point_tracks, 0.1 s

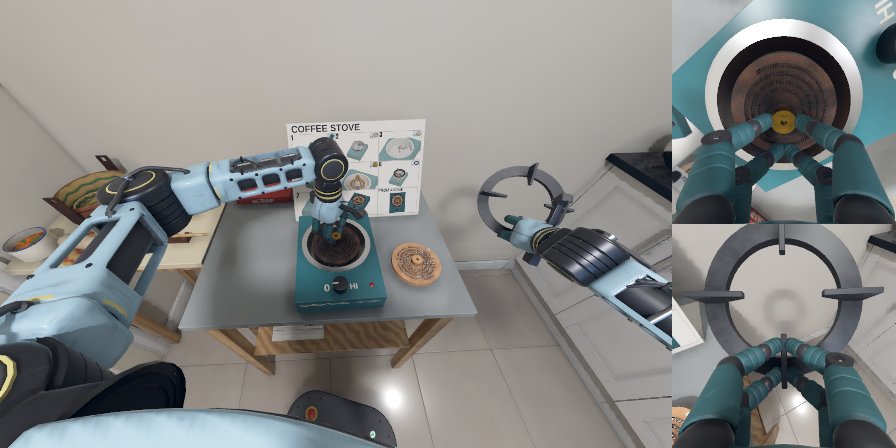R 438 11 541, 32 -17 93, 92 29 -26, 0, tips 19 -7 131, 19 7 130, -19 8 130, -19 -7 130. L -16 24 597, 0 67 75, -50 65 -58, 19, tips 18 17 131, 19 -18 131, -19 -6 131, -19 5 131. Base. Head 14 48. Camera 560, 0 -67 -74
0: (543.7, 239.5, 0.429)
1: (511.7, 226.2, 0.544)
2: (521.1, 228.7, 0.538)
3: (0.019, -0.007, 0.131)
4: (0.019, 0.007, 0.130)
5: (-0.019, 0.008, 0.130)
6: (-0.019, -0.007, 0.130)
10: (327.9, 198.2, 0.507)
11: (325.1, 236.9, 0.586)
12: (332.6, 227.1, 0.608)
13: (0.018, 0.017, 0.131)
14: (0.019, -0.018, 0.131)
15: (-0.019, -0.006, 0.131)
16: (-0.019, 0.005, 0.131)
base: (0.000, 0.000, 0.000)
head: (0.245, 0.837)

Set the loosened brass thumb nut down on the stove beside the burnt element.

0: (543.8, 239.6, 0.428)
1: (511.9, 226.0, 0.543)
2: (521.4, 228.5, 0.537)
3: (0.019, 0.022, 0.112)
4: (0.019, -0.036, 0.083)
5: (-0.019, -0.035, 0.089)
6: (-0.019, 0.036, 0.090)
10: (326.7, 201.2, 0.500)
11: (328.5, 238.7, 0.581)
12: (327.4, 231.5, 0.597)
13: (0.018, 0.010, 0.128)
14: (0.019, -0.006, 0.126)
15: (-0.019, 0.007, 0.124)
16: (-0.019, -0.008, 0.124)
